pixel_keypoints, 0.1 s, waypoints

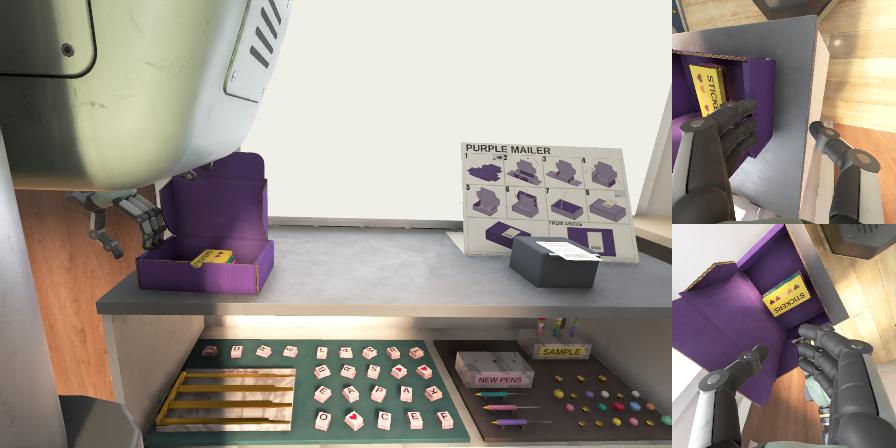R -255 -106 645, -11 89 44, -51 33 -79, 33, tips 0 -27 145, 23 25 146, 0 24 146, -23 25 147. L -395 40 701, 33 91 25, -94 31 13, 60, tips 0 39 145, 23 -39 146, 0 -39 146, -23 -39 146. Base. Camera 1029, 4 -96 -28

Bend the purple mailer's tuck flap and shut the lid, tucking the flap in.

R362275557367371552356379559t500502500i500497500m500498500r500498500 L269446504280541504318522503t500500500i500500500m500500500r500500500 B501500500
